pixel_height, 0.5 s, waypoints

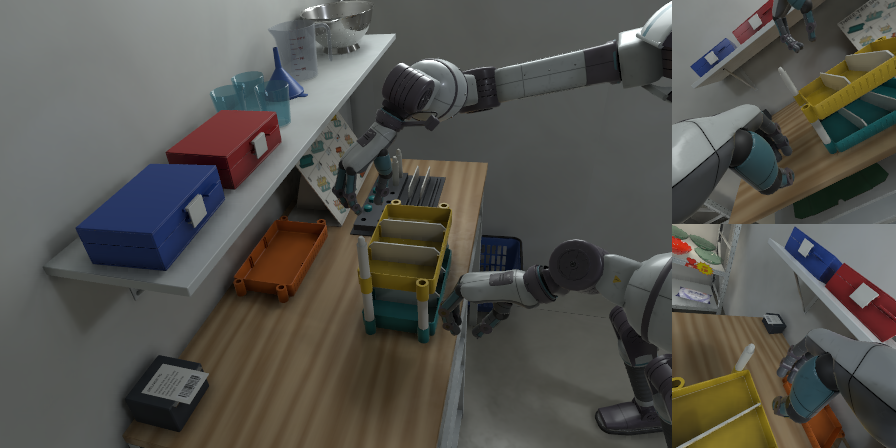R 0 590 961, -3 100 1, -93 -2 -37, 33, tips 21 31 153, 34 85 155, 9 85 155. L 168 731 702, -27 96 8, 92 28 -27, 21, tips 21 -38 153, 33 -78 154, 9 -79 155. Base. Camera 883, -6 55 83, 99 12 0

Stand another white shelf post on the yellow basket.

R378175247500500498501t500500500i500500500m500500500 L467325152500500500501t500500500i500500500m500500500 B500500500
